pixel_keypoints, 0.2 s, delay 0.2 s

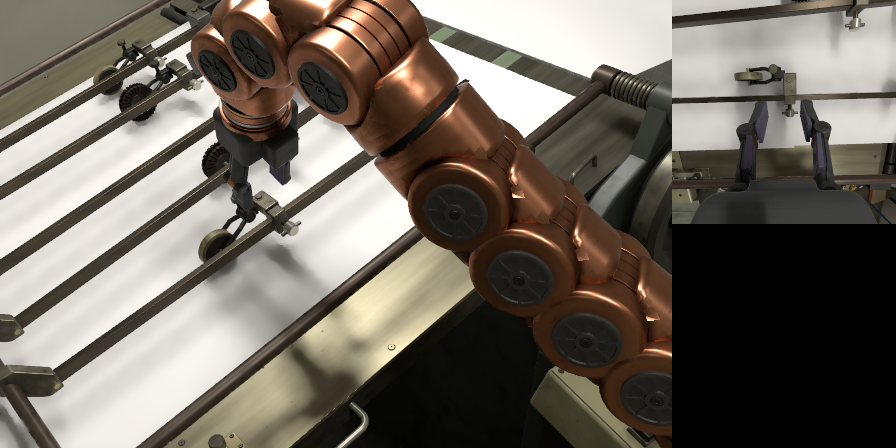R -82 -46 886, -4 50 87, 75 -56 35, 40. Camera 1650, 0 -83 -55

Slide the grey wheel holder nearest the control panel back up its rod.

R421337509405457508447414508
